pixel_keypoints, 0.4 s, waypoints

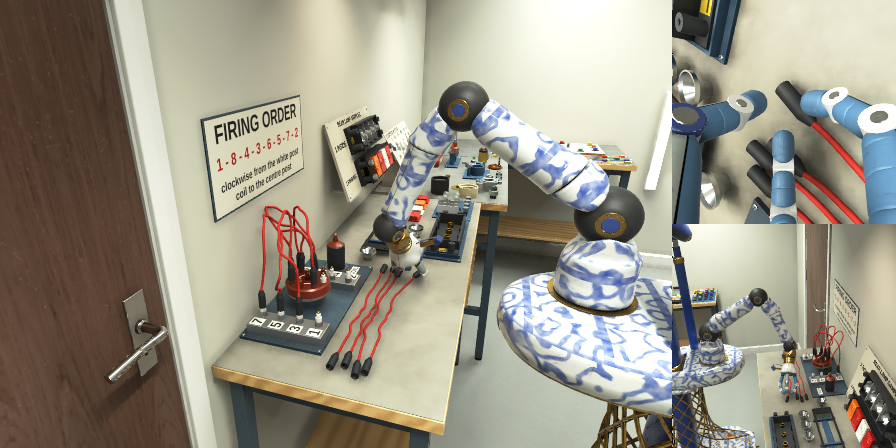R 228 117 1251, 41 43 80, -38 88 -28, 29, tips 0 -23 147, 20 11 146, -20 11 146. Base. Camera 623, -3 -93 -37

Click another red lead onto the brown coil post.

R566544519582558514577578516t500500500i500500500m500500500 B500500500
